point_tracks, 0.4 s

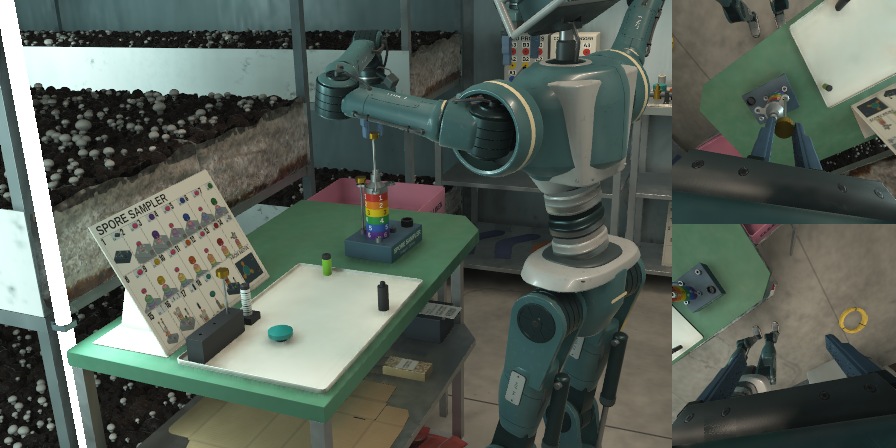R 472 -426 2115, 6 94 33, 72 -27 64, 110. L 88 -220 1976, 7 93 36, -94 18 -30, 25. Base. Camera 1653, -6 -94 -34
0: (521.0, 7.6, 2.075)
1: (505.2, 59.6, 2.074)
2: (534.4, 52.4, 2.157)
10: (369.3, 80.6, 1.933)
11: (363.3, 132.0, 1.969)
12: (380.7, 129.2, 1.982)
base: (0.000, 0.000, 0.000)

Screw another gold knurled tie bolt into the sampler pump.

10: (369.5, 83.8, 1.936)
11: (364.6, 134.9, 1.973)
12: (379.7, 132.5, 1.984)
